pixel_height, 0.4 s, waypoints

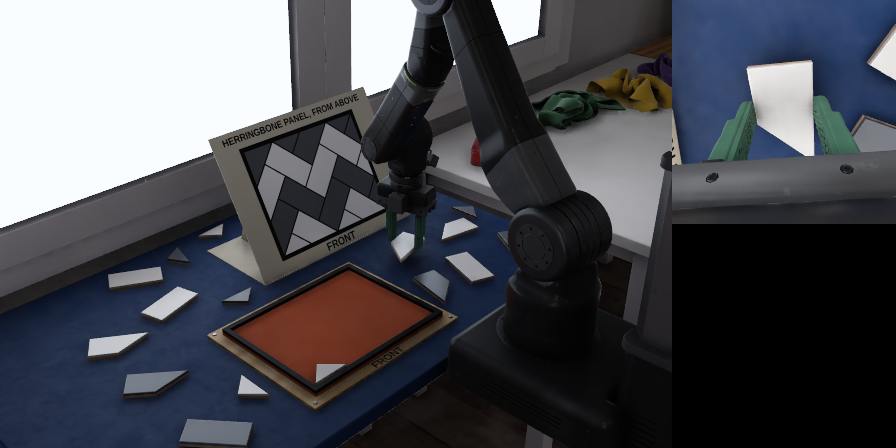R 128 861 1536, 0 100 0, 84 0 -54, 50. Base. Camera 903, -1 47 88, 100 1 0

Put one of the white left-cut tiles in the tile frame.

R393248062500447500494 B500500500
